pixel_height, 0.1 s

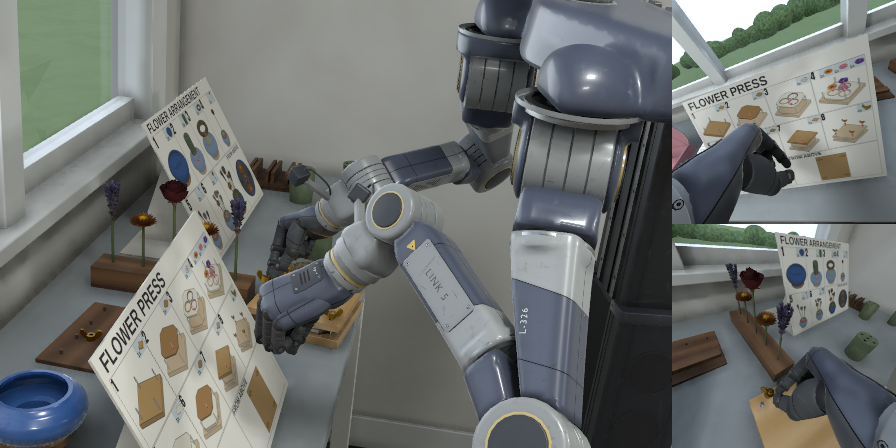R -48 633 1365, -38 90 -23, -42 6 90, 0, tips 16 38 125, 17 51 125, 7 45 63, -10 43 56, -22 42 51. L -15 553 980, -5 97 25, 98 0 18, 0, tips 14 -38 125, 16 -55 126, 6 -43 74, -10 -40 66, -22 -39 60. Base. Camera 730, 3 37 93, 100 -9 0

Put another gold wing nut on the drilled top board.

R274272092499498499501t503511497i501490497m500500500r500499499l501499500 L283344176t500500500i499500500m500500500l500500500 B500500500
